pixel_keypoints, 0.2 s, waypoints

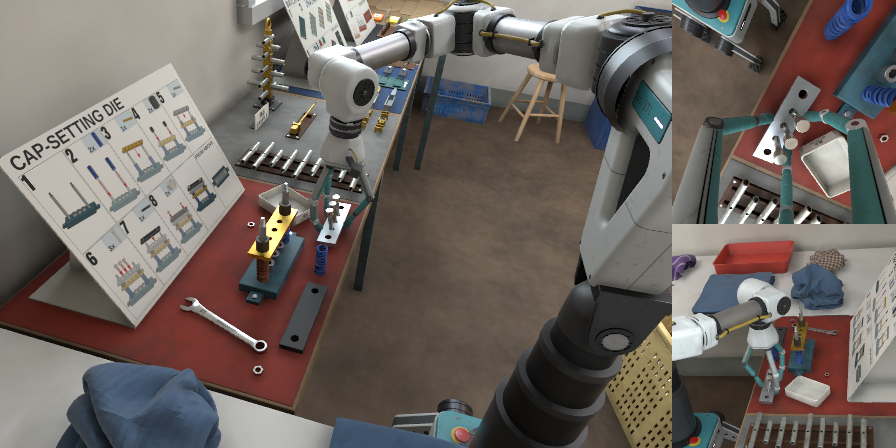R -2 -6 975, -9 80 60, -96 -22 15, 49, tips 0 -23 198, 28 22 200, -27 22 201. Base. Camera 597, 9 -79 -60

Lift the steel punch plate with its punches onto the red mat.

R503423503510501504485493502t500525491i502486499m498486499 B500500500
